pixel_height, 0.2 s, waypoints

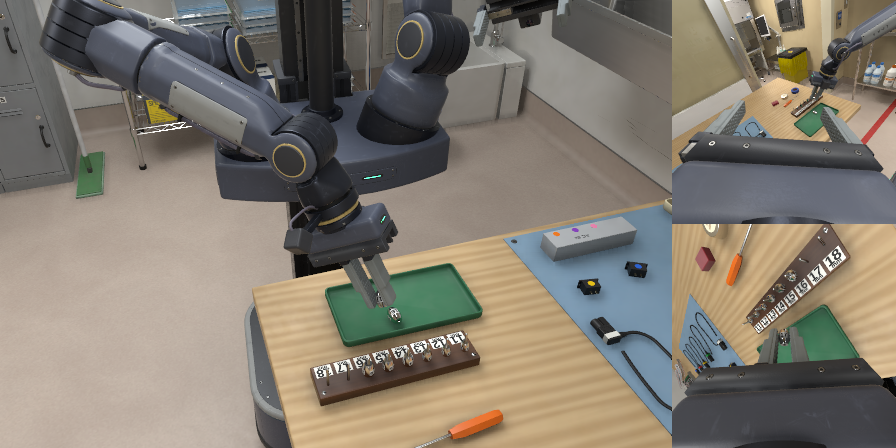R 44 542 569, 41 88 -23, -83 47 30, 16. L 264 293 874, -31 20 -93, -87 34 36, 110. Camera 625, -1 60 80, 100 2 0

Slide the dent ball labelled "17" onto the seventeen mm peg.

R364316081526523495496 L518026332
